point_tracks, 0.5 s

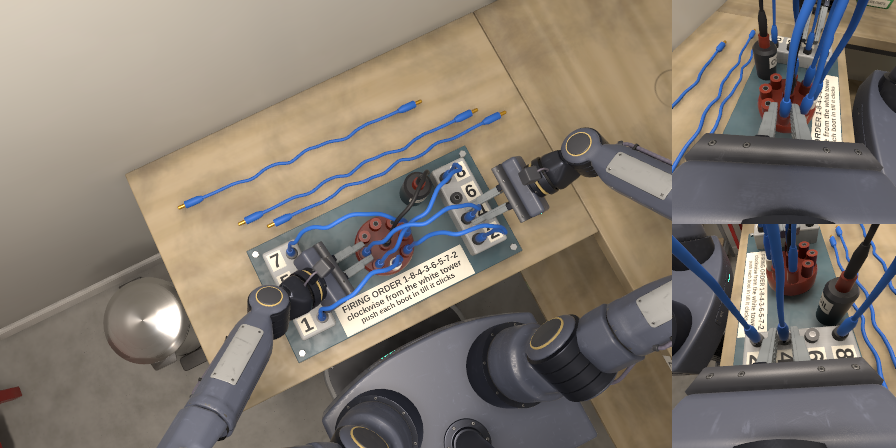R 265 -21 1070, -71 44 55, -44 -89 14, 19. L 47 56 1040, 69 -39 61, 56 82 -13, 19. Base. Camera 1138, 0 -16 -99
0: (531.5, 181.4, 1.004)
1: (479.4, 220.9, 1.067)
2: (469.7, 203.0, 1.073)
10: (313.6, 282.6, 0.967)
11: (366.3, 261.9, 1.038)
12: (354.4, 244.7, 1.042)
base: (0.000, 0.000, 0.000)

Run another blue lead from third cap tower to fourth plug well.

0: (545.4, 171.7, 0.993)
1: (496.4, 210.7, 1.072)
2: (486.5, 192.9, 1.077)
10: (259.6, 295.3, 0.949)
11: (315.3, 281.5, 1.028)
12: (305.5, 262.9, 1.033)
